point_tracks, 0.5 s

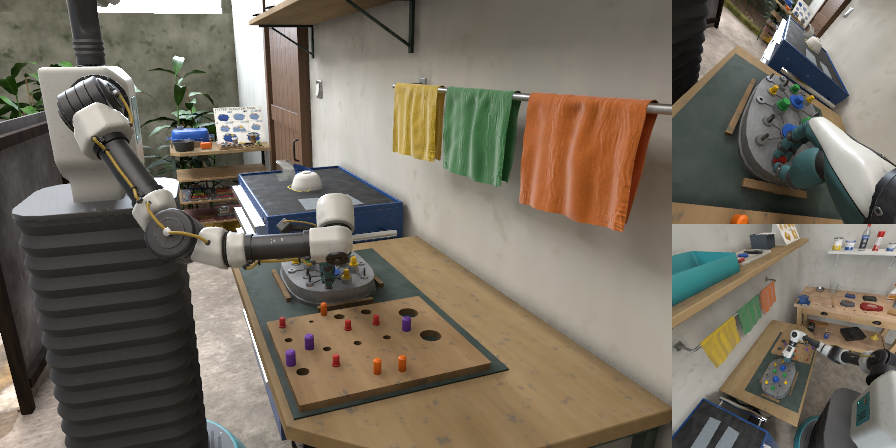R -18 127 1137, 3 93 36, -7 -36 93, 4, tips 15 37 124, 24 55 125, 6 58 125, -10 43 56, -22 42 51. Base. Camera 535, -2 -95 -31
0: (325.2, 230.1, 1.093)
1: (327.5, 281.2, 1.125)
2: (326.9, 276.3, 1.148)
3: (0.015, 0.037, 0.124)
4: (0.024, 0.055, 0.125)
5: (0.006, 0.058, 0.125)
6: (-0.010, 0.043, 0.056)
7: (-0.022, 0.042, 0.051)
base: (0.000, 0.000, 0.000)

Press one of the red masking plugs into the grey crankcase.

0: (324.7, 227.8, 1.093)
1: (327.1, 278.5, 1.127)
2: (326.6, 274.5, 1.145)
3: (0.015, 0.039, 0.124)
4: (0.023, 0.054, 0.125)
5: (0.007, 0.056, 0.124)
6: (-0.010, 0.041, 0.061)
7: (-0.021, 0.040, 0.055)
